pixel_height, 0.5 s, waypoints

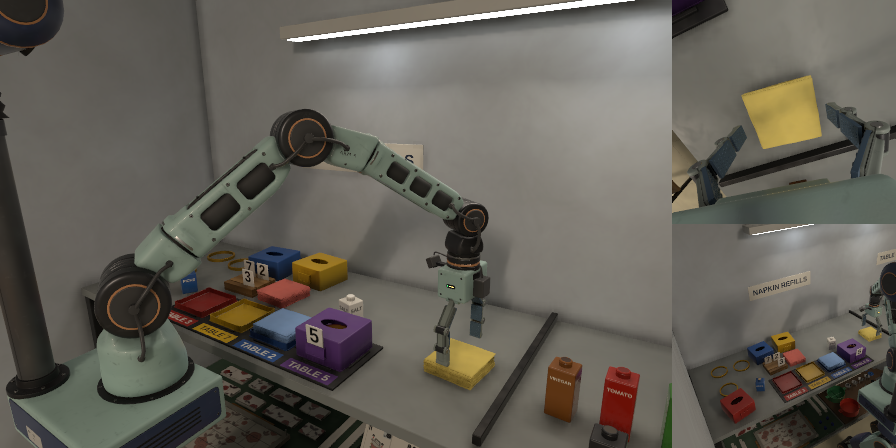R 239 514 871, 0 100 0, 67 0 75, 130. Base. Camera 562, -1 27 96, 100 3 0

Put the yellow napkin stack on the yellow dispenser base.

R460352037500501501500 B500500500
